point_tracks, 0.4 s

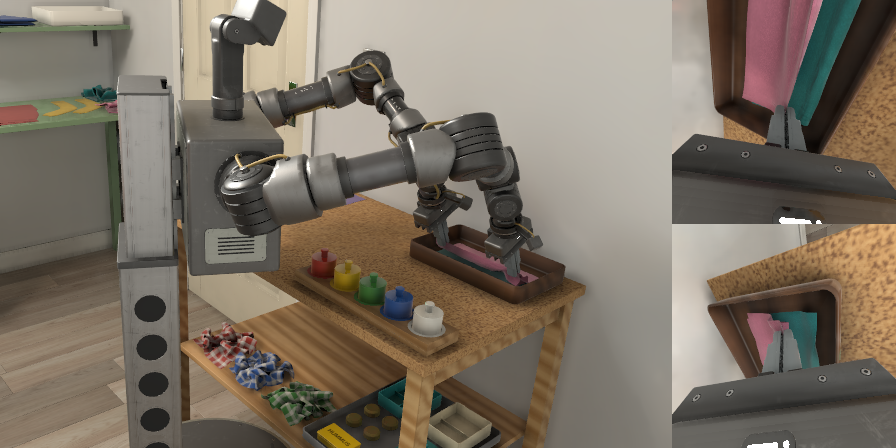R 400 103 1549, 26 75 60, -69 58 -42, 2. L 262 38 1689, 26 76 60, -70 58 -42, 2. Base. Camera 687, 6 -93 -36
0: (506.5, 228.8, 1.476)
1: (515.4, 265.6, 1.553)
2: (509.7, 271.6, 1.544)
10: (433.2, 200.6, 1.617)
11: (439.0, 241.2, 1.684)
12: (444.7, 235.9, 1.694)
base: (0.000, 0.000, 0.000)

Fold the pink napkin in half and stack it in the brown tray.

0: (500.8, 237.3, 1.471)
1: (509.8, 274.2, 1.547)
2: (504.6, 279.6, 1.539)
10: (427.7, 208.3, 1.612)
11: (433.4, 249.0, 1.679)
12: (439.7, 243.1, 1.689)
